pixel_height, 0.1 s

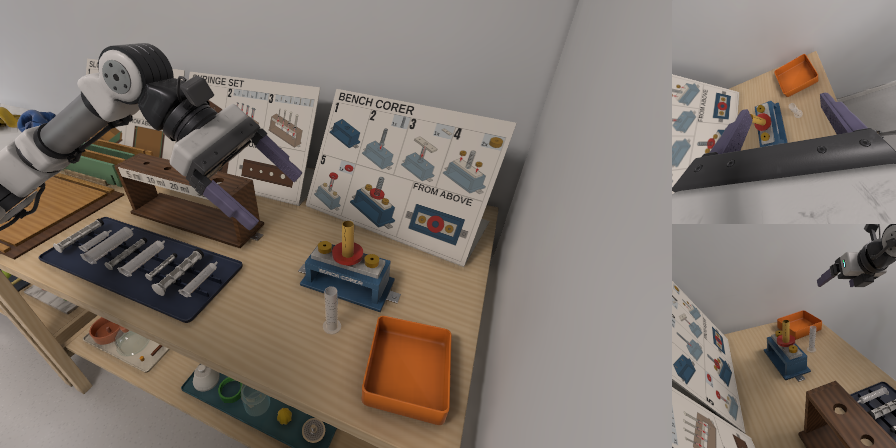R -91 259 414, 72 64 -27, -47 16 -87, 96. Base. Camera 529, -1 60 80, 100 1 0

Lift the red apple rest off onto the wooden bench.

R296194249494467500497
